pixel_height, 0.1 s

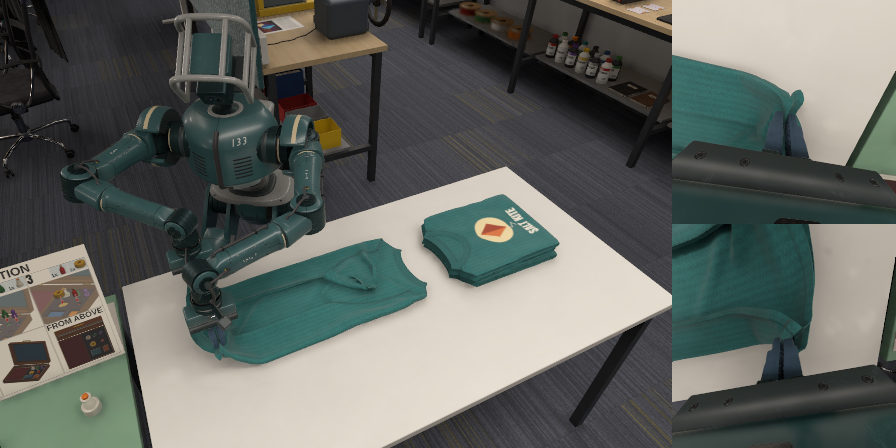R -376 984 887, 0 100 1, -90 0 -43, 3. L -288 983 697, 4 100 -9, -91 0 -42, 6. Base. Camera 1084, 0 66 75, 100 1 0

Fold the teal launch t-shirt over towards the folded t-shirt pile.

R197283095500500500501 L217342096500500500499 B500500500
